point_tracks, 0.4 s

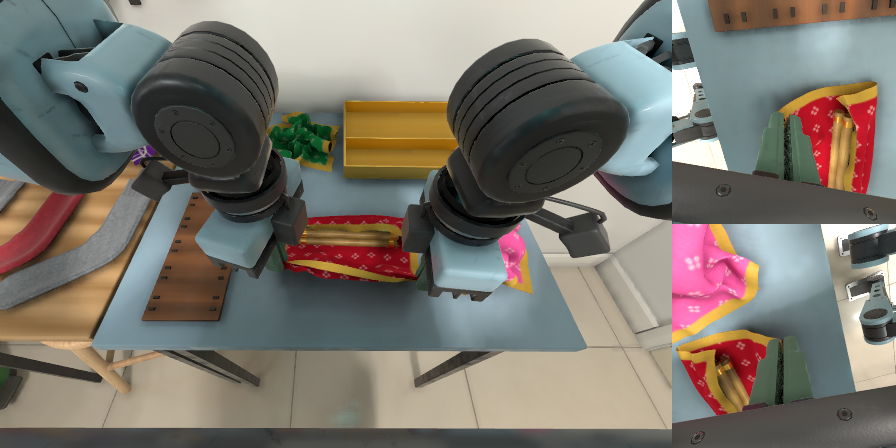R 108 64 334, -1 59 81, -11 80 -59, 3. L -74 43 347, 1 57 82, 31 -78 54, 3. Base. Head 0 54. Camera 372, 0 -58 -81
0: (463.7, 214.8, 0.238)
1: (424.8, 268.3, 0.341)
2: (426.4, 285.7, 0.328)
10: (250.4, 194.2, 0.249)
11: (279.1, 250.2, 0.354)
12: (271.1, 266.1, 0.341)
base: (0.000, 0.000, 0.000)
head: (0.002, 0.950)

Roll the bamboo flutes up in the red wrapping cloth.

0: (466.9, 178.5, 0.234)
1: (426.6, 244.6, 0.337)
2: (429.7, 263.1, 0.322)
10: (247.6, 169.0, 0.241)
11: (276.5, 235.3, 0.345)
12: (270.0, 253.4, 0.330)
